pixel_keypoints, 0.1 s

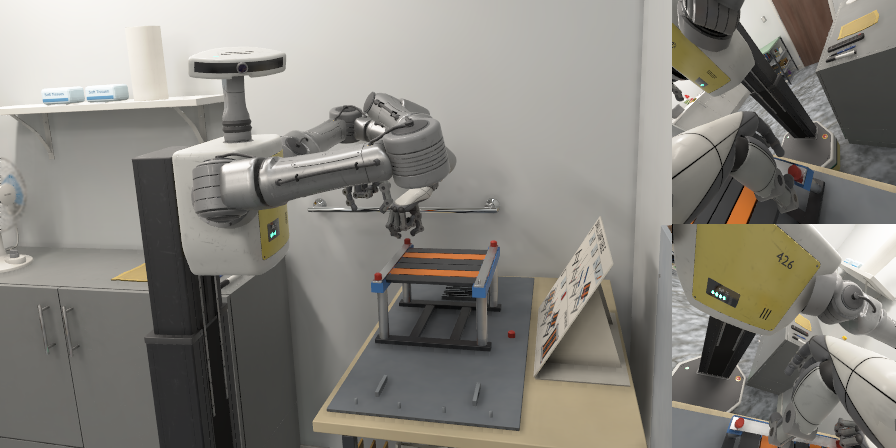R 75 -36 1590, 6 97 23, -83 -8 55, 39, tips 13 13 128, 16 89 130, 7 47 80, -11 43 71. L 196 34 1893, 7 97 23, 89 -16 42, 16, tips 16 -28 122, 17 -74 123, 7 -47 80, -11 -44 71. Base. Camera 687, -6 -97 -23

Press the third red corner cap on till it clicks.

R528400500543477499519475501t499500500i500500500m500500500r500500500 L563456498571517499558521497t500500500i500500500m500500500r500500500 B500500500
